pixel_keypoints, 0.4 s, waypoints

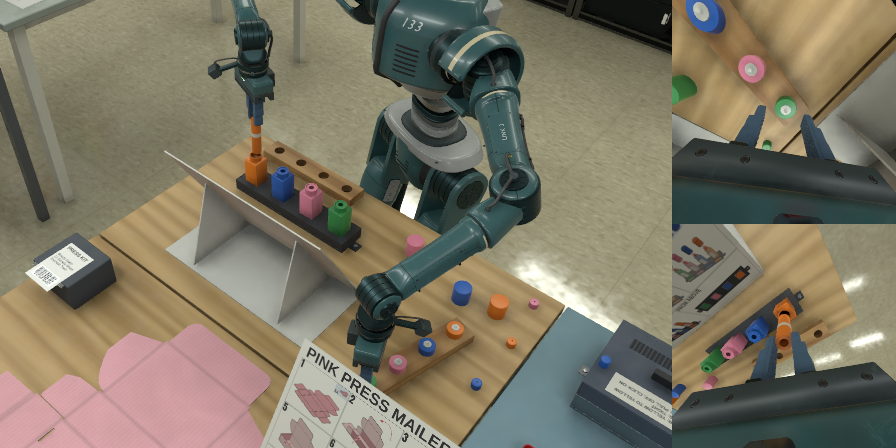R -185 -247 1644, -4 72 69, -48 -62 62, 21. L 63 269 1333, -4 71 70, -27 67 -69, 50. Base. Camera 2050, 4 -71 -70

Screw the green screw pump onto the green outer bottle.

R415287510420355514415348506 L534673517525752516534707515 B500500500
